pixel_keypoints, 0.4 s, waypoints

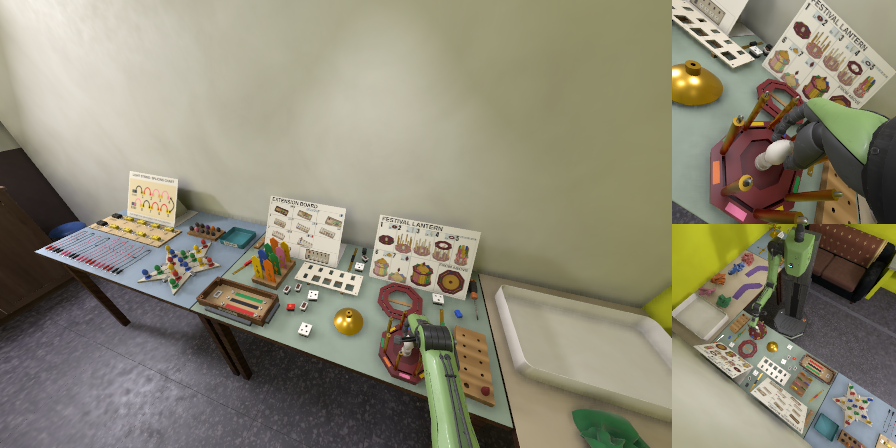R 244 378 735, 0 82 57, 22 -56 80, 5, tips -2 33 124, 31 60 125, 7 45 68, -10 42 60. Base. Camera 1609, 0 -82 -58

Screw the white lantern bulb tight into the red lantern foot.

R581638500573674505573667494t515511499i492487495m500500500r500500500 B500500500
